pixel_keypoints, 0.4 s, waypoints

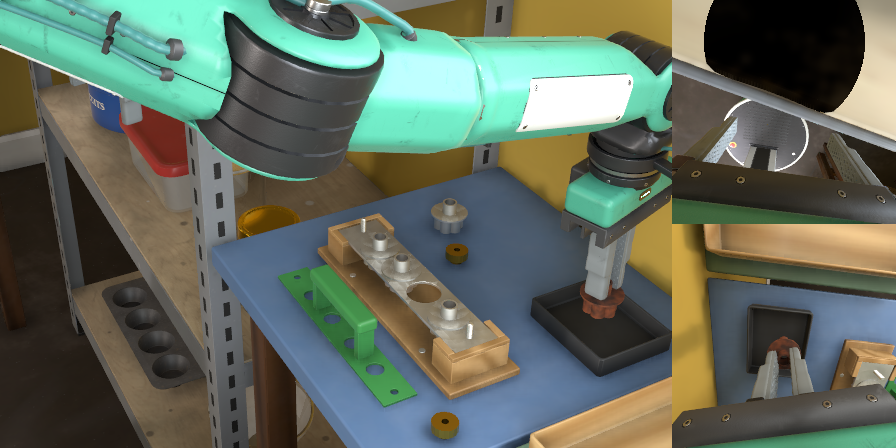R 257 53 1003, 0 83 55, -71 39 -58, 15. L -254 -145 1152, -1 84 55, 62 43 -65, 110. Base. Camera 666, 0 -84 -55

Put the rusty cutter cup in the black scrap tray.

R786425502777575500760594504 L255148500298334500242272500 B500500500
